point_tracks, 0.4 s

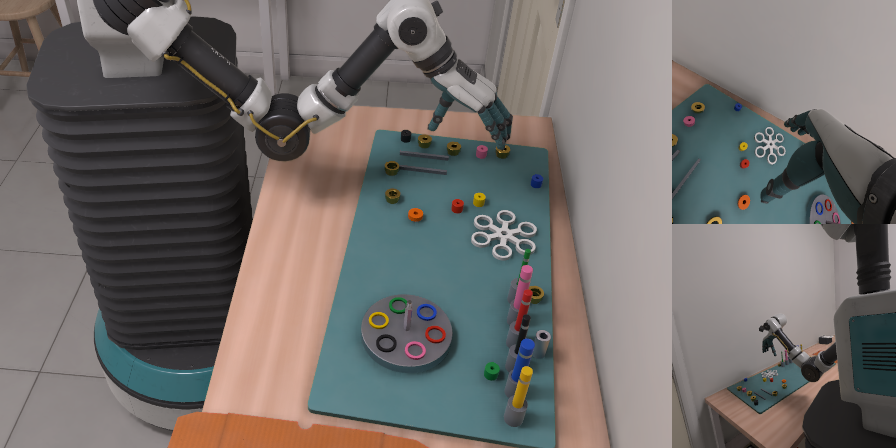R 225 -161 1280, 1 72 69, 97 17 -19, 96, tips 15 -12 123, 21 106 124, 4 106 125, -13 107 122, -28 104 102. Base. Camera 970, 0 -72 -69
0: (474.6, 67.8, 1.197)
1: (432.7, 123.8, 1.291)
2: (500.7, 133.5, 1.269)
3: (0.015, -0.012, 0.123)
4: (0.021, 0.106, 0.124)
5: (0.004, 0.106, 0.125)
6: (-0.013, 0.107, 0.122)
7: (-0.028, 0.104, 0.102)
base: (0.000, 0.000, 0.000)

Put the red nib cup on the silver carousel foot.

0: (473.6, 67.0, 1.204)
1: (431.5, 122.3, 1.298)
2: (498.8, 132.7, 1.276)
